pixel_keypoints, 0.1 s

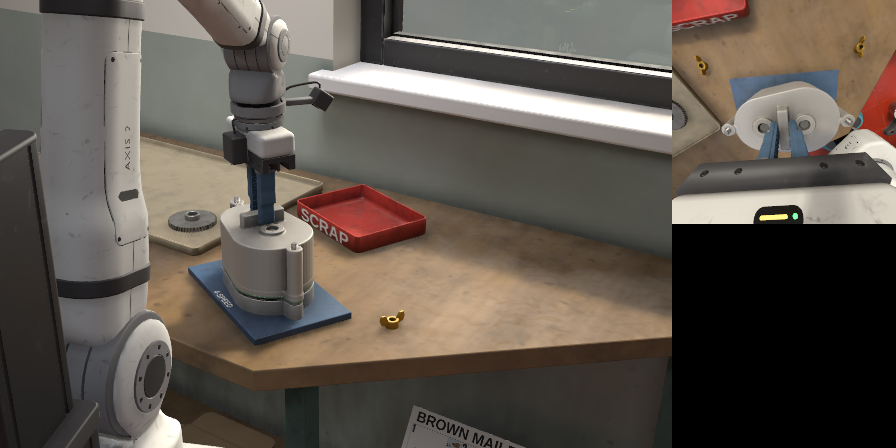R -98 -16 1154, 0 92 40, 50 35 -79, 14. Camera 573, 0 -92 -40

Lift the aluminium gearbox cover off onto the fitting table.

R422310487422439483428446492
